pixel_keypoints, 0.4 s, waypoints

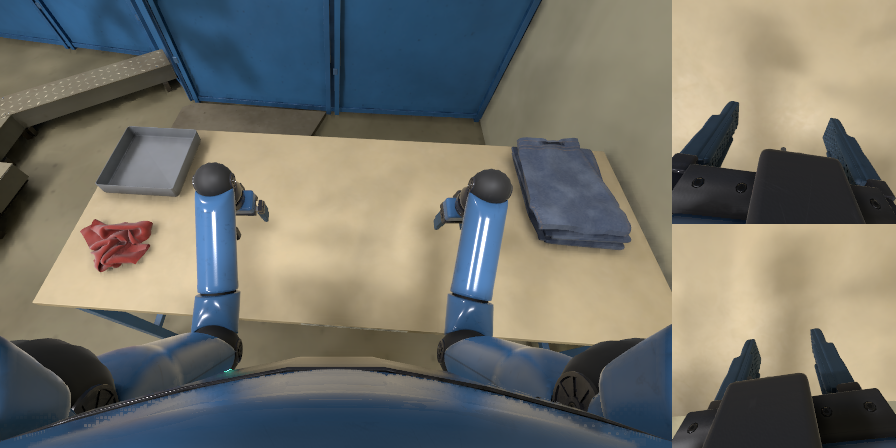R 301 -1 816, 0 31 95, 100 0 0, 57. L -239 -22 822, 0 27 96, 100 0 0, 94. Base. Head 0 60. Camera 1685, 0 -50 -87

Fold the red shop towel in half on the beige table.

R631474501598498501626498501 L396463500432486500390486500 B500516499 E499500
